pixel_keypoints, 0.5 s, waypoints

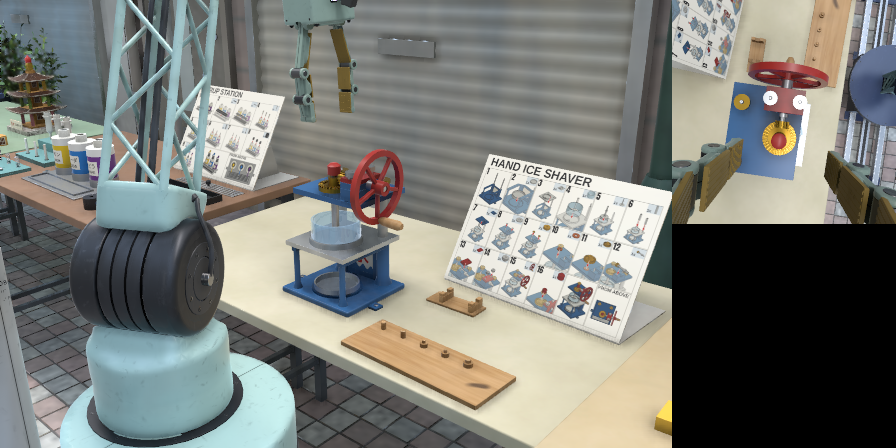R -17 -235 1428, 8 95 30, -68 28 -68, 100. Base. Camera 686, -3 -94 -35

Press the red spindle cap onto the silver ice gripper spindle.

R478225486502312490459326489 B500500500
